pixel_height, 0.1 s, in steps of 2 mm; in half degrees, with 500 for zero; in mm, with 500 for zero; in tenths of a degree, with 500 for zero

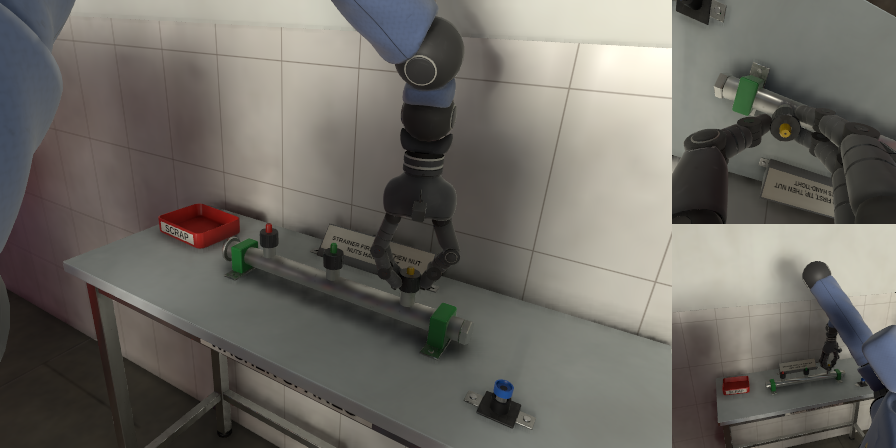R 139 386 695, 0 100 0, -97 0 24, 26, tips 0 -26 177, 15 23 178, -15 23 178. Base. Camera 1293, 1 40 92, 100 -4 0

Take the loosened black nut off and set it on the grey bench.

R410273454500447500485t500513495i500492497m500491497 B500500500
